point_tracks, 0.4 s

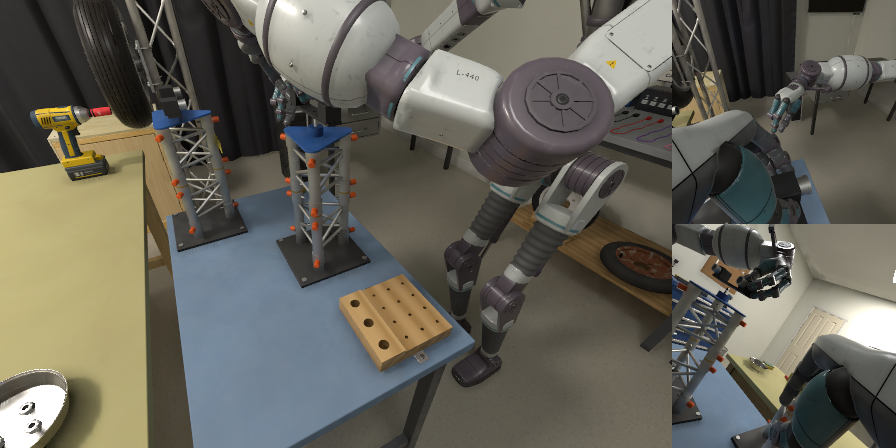R -163 -333 970, -23 97 7, -33 -1 -94, 11, tips 21 36 153, 23 81 155, 9 54 92. L -83 -284 672, 46 57 69, 48 49 -73, 26, tips 22 -33 153, 34 -80 154, 9 -80 154. Base. Camera 1283, -1 -80 -60
0: (291.2, 78.3, 0.961)
1: (285.3, 118.4, 0.984)
2: (280.4, 115.1, 0.955)
3: (0.021, 0.036, 0.153)
4: (0.023, 0.081, 0.155)
5: (0.009, 0.054, 0.092)
10: (262.5, 38.2, 0.590)
11: (300.9, 94.1, 0.655)
12: (292.7, 90.2, 0.689)
13: (0.022, -0.033, 0.153)
14: (0.034, -0.080, 0.154)
15: (0.009, -0.080, 0.154)
base: (0.000, 0.000, 0.000)

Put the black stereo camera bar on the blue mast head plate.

0: (291.3, 78.4, 0.962)
1: (285.4, 118.5, 0.985)
2: (280.5, 115.2, 0.955)
5: (0.009, 0.054, 0.093)
10: (261.7, 41.1, 0.593)
11: (299.8, 94.8, 0.664)
12: (294.3, 92.0, 0.687)
13: (0.027, -0.062, 0.144)
14: (0.031, -0.066, 0.150)
15: (0.008, -0.068, 0.149)
